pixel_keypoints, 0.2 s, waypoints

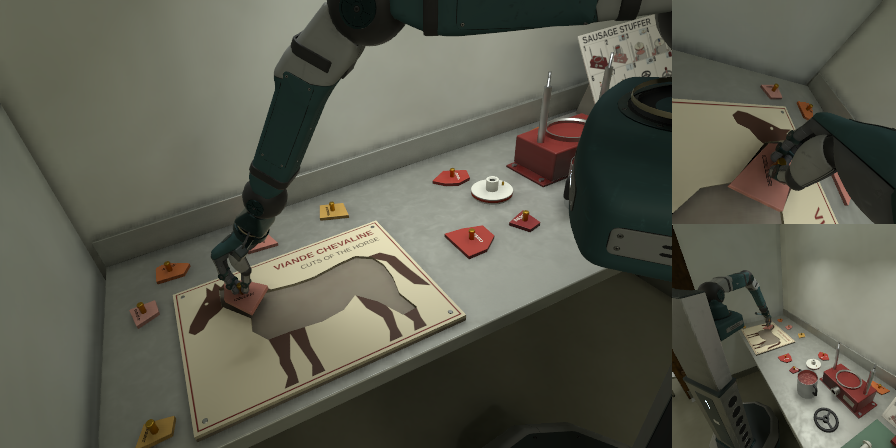R -194 126 887, 16 86 48, -87 -11 48, 4, tips 16 35 124, 24 53 125, 6 56 125. Base. Camera 637, -14 -81 -57

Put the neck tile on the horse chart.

R387517500407592502400590499t499505499i499498499m500496498 B500500500
